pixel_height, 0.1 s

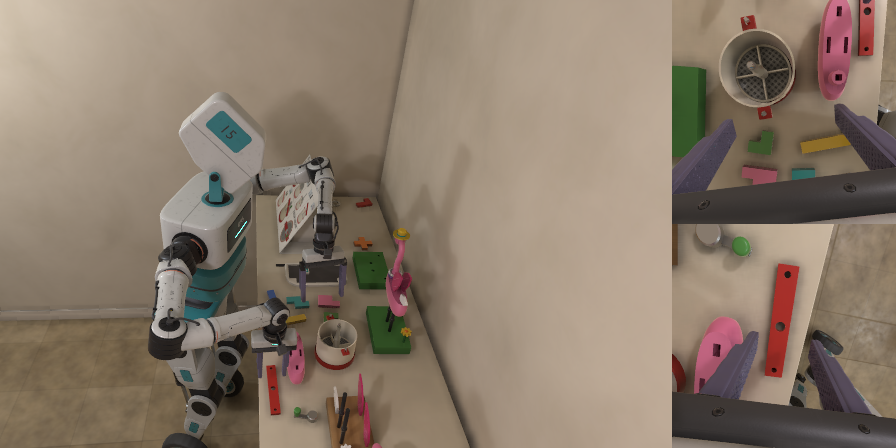R -61 1257 984, -1 100 0, -98 -1 -19, 62. L 78 1136 1212, 7 98 -20, -95 1 -30, 120. Base. Camera 1343, 6 57 82, 99 -11 0

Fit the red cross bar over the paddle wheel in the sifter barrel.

R271371086500500499500 L312284212501500501508
